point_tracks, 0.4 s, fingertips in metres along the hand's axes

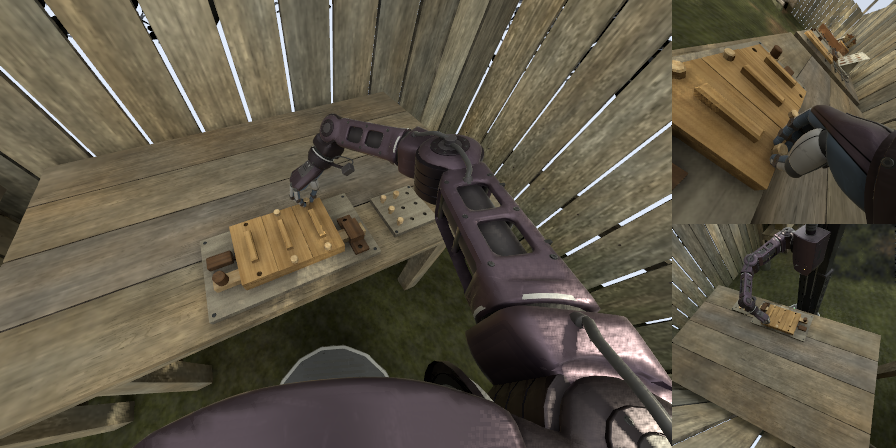R -81 -65 620, 0 57 82, -91 34 -24, 10, tips 13 28 104, 20 50 105, 4 51 104, -8 35 48, -18 35 43. Base. Camera 535, 0 -58 -82
0: (300.4, 165.6, 0.522)
1: (311.0, 197.8, 0.624)
2: (300.7, 201.3, 0.617)
3 thumb: (0.013, 0.028, 0.104)
4 index: (0.020, 0.050, 0.105)
5 middle: (0.004, 0.051, 0.104)
6 ring: (-0.008, 0.035, 0.048)
7 little: (-0.018, 0.035, 0.043)
base: (0.000, 0.000, 0.000)

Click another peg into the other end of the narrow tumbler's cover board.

0: (300.5, 166.0, 0.524)
1: (312.4, 197.7, 0.627)
2: (299.5, 202.0, 0.618)
3 thumb: (0.013, 0.024, 0.104)
4 index: (0.020, 0.055, 0.105)
5 middle: (0.004, 0.055, 0.104)
6 ring: (-0.008, 0.034, 0.048)
7 little: (-0.018, 0.035, 0.044)
